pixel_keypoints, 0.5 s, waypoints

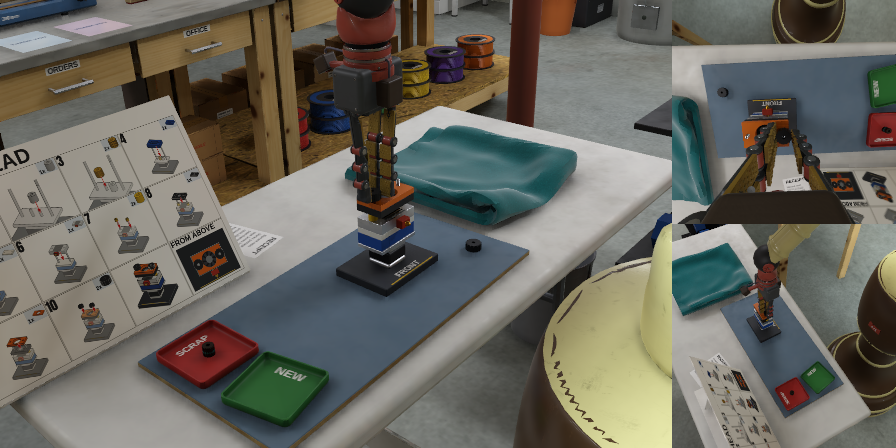R 52 -56 1089, 6 88 47, -67 38 -64, 23. Camera 631, -6 -88 -47

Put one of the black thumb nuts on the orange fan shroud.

R532322501546431504522451498
